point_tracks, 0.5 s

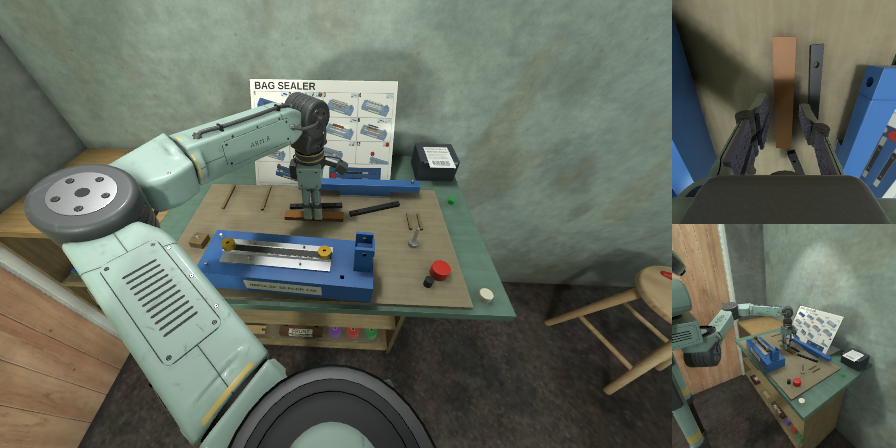R -58 -45 687, 0 69 72, 4 -72 69, 38. Base. Camera 520, 0 -69 -73
0: (309.9, 167.5, 0.600)
1: (311.9, 213.5, 0.667)
2: (314.1, 198.5, 0.707)
base: (0.000, 0.000, 0.000)

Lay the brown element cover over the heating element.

0: (310.0, 174.8, 0.615)
1: (312.0, 218.4, 0.684)
2: (314.0, 204.8, 0.720)
